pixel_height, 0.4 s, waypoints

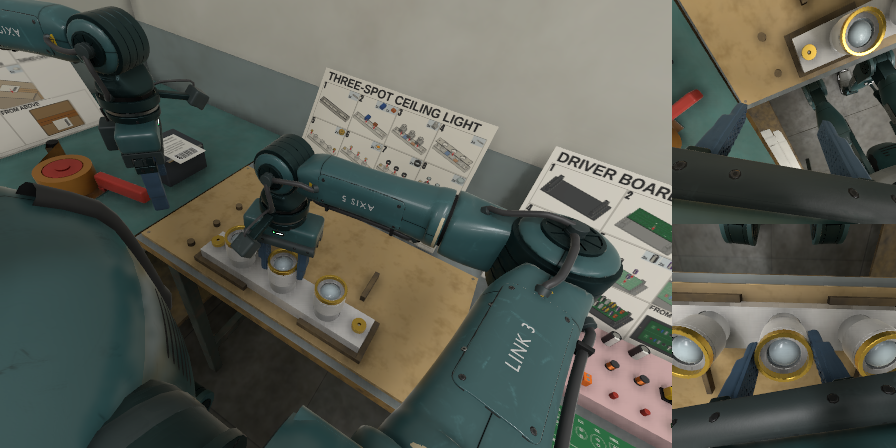R -34 433 328, 0 100 0, -96 0 27, 53. L -245 341 403, 0 100 0, 39 0 -92, 80. Base. Camera 512, 9 70 71, 99 -13 0

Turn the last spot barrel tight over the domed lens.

R283265079500603500497 L158184171 B500500500
